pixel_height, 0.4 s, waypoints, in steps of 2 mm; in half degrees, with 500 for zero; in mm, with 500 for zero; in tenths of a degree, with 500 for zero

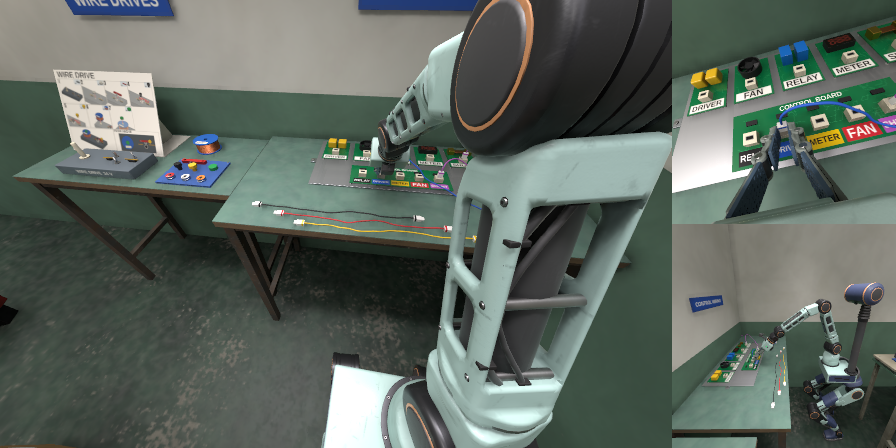R 153 412 636, 10 75 66, 99 -1 -13, 15. Base. Camera 1287, 0 73 69, 100 0 0

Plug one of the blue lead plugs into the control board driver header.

R381173429497500500485 B500500500
